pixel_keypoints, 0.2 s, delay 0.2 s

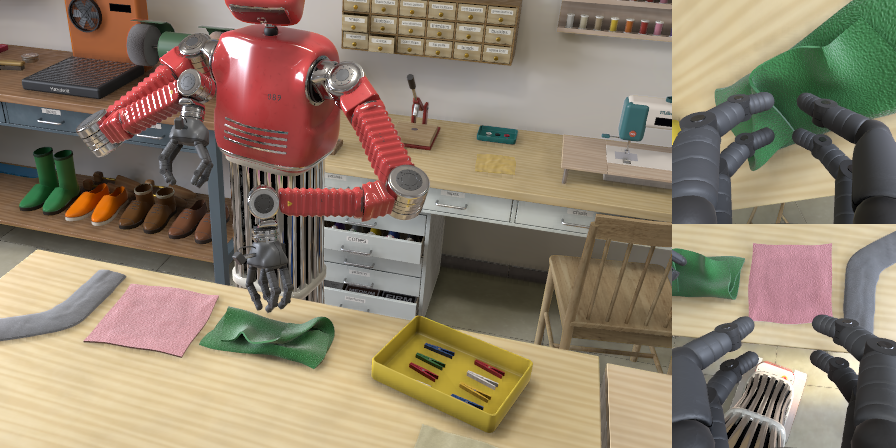R -375 -109 1803, -12 99 -9, -99 -10 14, 49, tips 18 -33 146, 18 32 147, -18 33 147, -18 -33 147. L -149 183 1667, 5 99 16, -68 -8 73, 19, tips 18 18 145, 18 -16 144, -18 -16 144, -18 16 144. Camera 1074, 2 -87 -49

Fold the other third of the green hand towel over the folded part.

R354361500t500500500i500500500m500500500r500500500 L434553514431632500447631498t500505501i500494502m500493502r500507502
